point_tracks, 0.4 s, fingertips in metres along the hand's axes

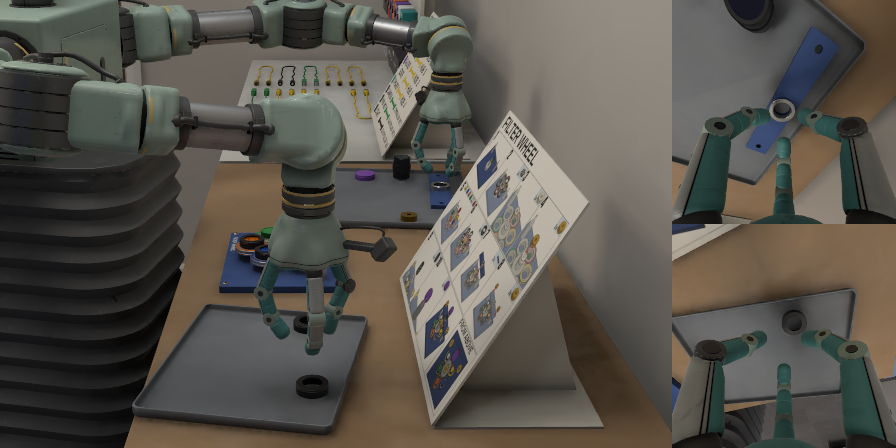R -33 125 1143, -1 94 34, -75 21 -62, 46, tips 0 -31 147, 27 16 147, -27 16 147. L 205 -111 1865, 0 94 33, 56 -27 78, 37, tips 0 27 147, 23 -13 146, -22 -13 146. Base. Camera 573, 1 -94 -33
0: (307.4, 233.9, 1.103)
1: (328.1, 322.0, 1.164)
2: (285.1, 337.7, 1.123)
3 thumb: (0.000, -0.031, 0.147)
4 index: (0.027, 0.016, 0.147)
5 middle: (-0.027, 0.016, 0.147)
10: (444.8, 103.3, 1.825)
11: (449.2, 161.7, 1.887)
12: (435.0, 168.4, 1.843)
13 thumb: (0.000, 0.027, 0.147)
14 index: (0.023, -0.013, 0.146)
15 middle: (-0.022, -0.013, 0.146)
base: (0.000, 0.000, 0.000)

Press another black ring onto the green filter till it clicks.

0: (310.8, 251.2, 1.088)
1: (332.1, 339.4, 1.149)
2: (289.2, 356.4, 1.108)
4 index: (0.026, 0.015, 0.147)
5 middle: (-0.027, 0.015, 0.147)
14 index: (0.022, -0.014, 0.146)
